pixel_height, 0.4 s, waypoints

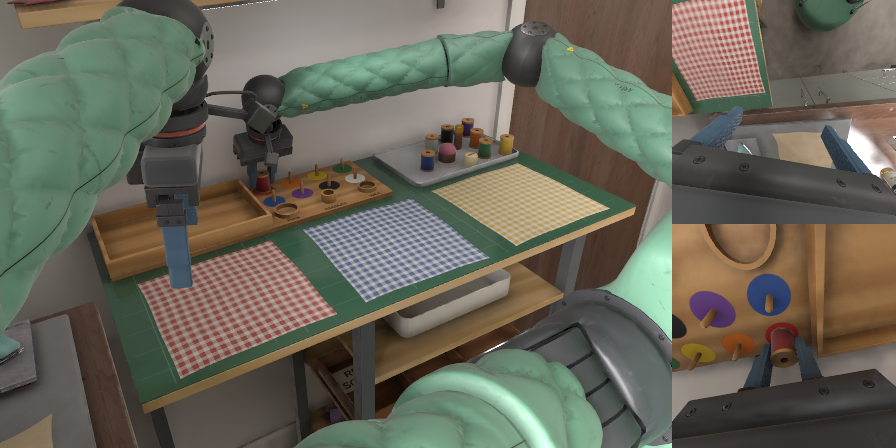R -179 535 1075, -16 94 30, -88 0 -48, 31. L -173 321 500, -8 100 -1, 17 0 -99, 110. Base. Camera 574, -2 52 85, 100 4 0

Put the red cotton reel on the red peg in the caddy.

R261178039500500500511 L184241253500500500500 B500500500
